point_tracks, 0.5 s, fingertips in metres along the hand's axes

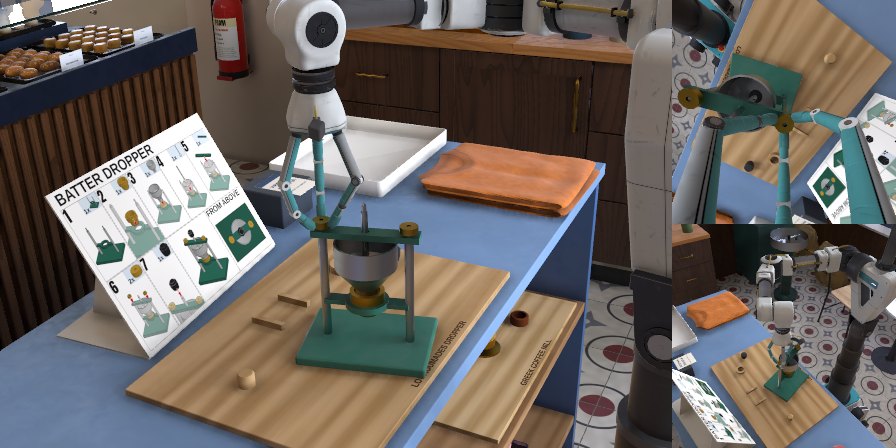R -21 -6 1258, 4 90 43, -88 -17 44, 21, tips 0 -16 198, 15 9 199, -14 8 199. Base. Camera 765, -5 -90 -43
0: (316.5, 143.2, 1.206)
1: (332.9, 221.1, 1.249)
2: (309.0, 216.6, 1.267)
3 thumb: (0.000, -0.016, 0.198)
4 index: (0.015, 0.009, 0.199)
5 middle: (-0.014, 0.008, 0.199)
base: (0.000, 0.000, 0.000)

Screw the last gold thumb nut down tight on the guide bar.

0: (316.2, 142.6, 1.206)
1: (319.1, 225.8, 1.235)
2: (322.5, 211.0, 1.281)
3 thumb: (0.000, 0.012, 0.186)
4 index: (-0.024, -0.012, 0.178)
5 middle: (0.023, -0.014, 0.178)
